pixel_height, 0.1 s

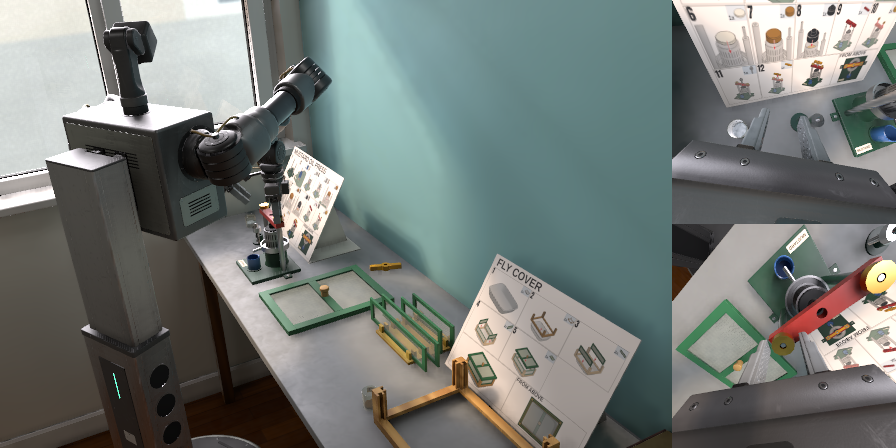R -241 805 1874, 0 100 0, 0 0 100, 41. L -383 854 2175, 67 74 -1, -1 0 -100, 40. Base. Camera 1002, -3 41 91, 100 7 0

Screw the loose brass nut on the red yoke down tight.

R277215198500507500481 L245197148 B500500500
